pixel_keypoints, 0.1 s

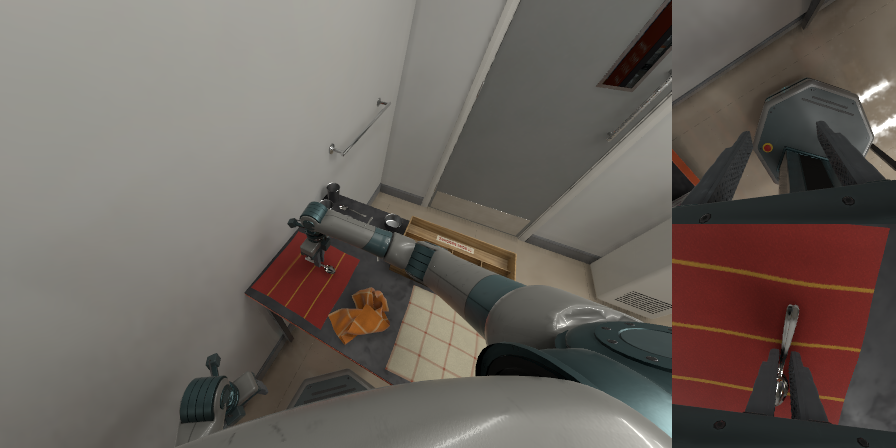R -65 143 862, 0 64 77, 49 -67 56, 14. L -247 507 637, 3 64 77, 79 -49 38, 83. Base. Head -12 50. Camera 1590, 0 -64 -77

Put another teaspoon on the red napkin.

R481520478480554480485544481 L397762500429743500396786500 B500500500
